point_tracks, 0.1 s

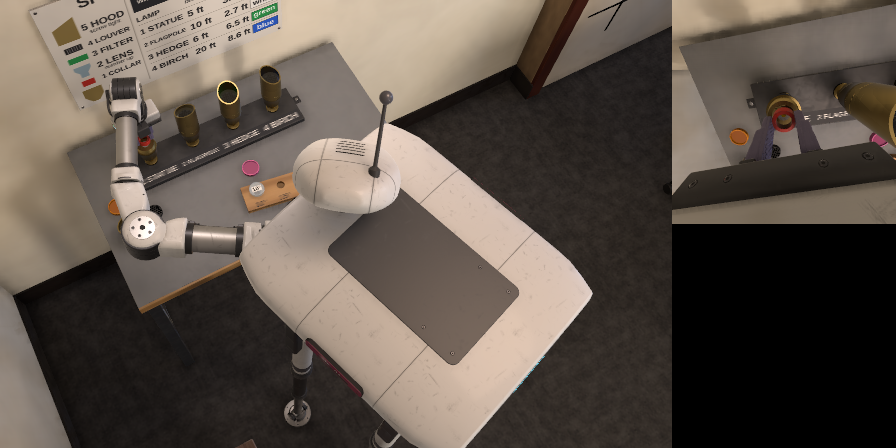R -506 -226 1818, -8 36 93, 84 -48 26, 30. Base. Camera 1719, 5 -41 -91
0: (133.4, 113.5, 1.706)
1: (133.4, 140.9, 1.811)
2: (150.5, 132.4, 1.824)
base: (0.000, 0.000, 0.000)

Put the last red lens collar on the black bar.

0: (133.8, 114.6, 1.710)
1: (134.8, 141.4, 1.816)
2: (149.9, 133.9, 1.828)
